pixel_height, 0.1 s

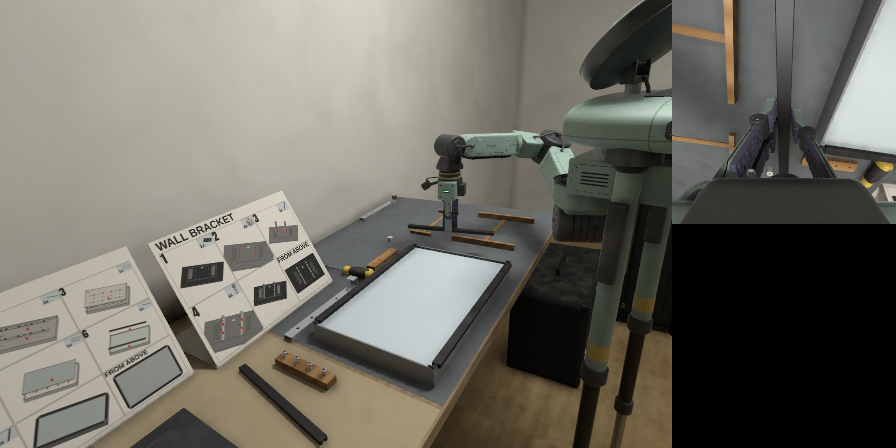R 313 456 1163, 0 100 0, -46 0 -89, 16. Base. Camera 548, -3 34 94, 100 9 0

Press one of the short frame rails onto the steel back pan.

R453224105500508499484 B500500500
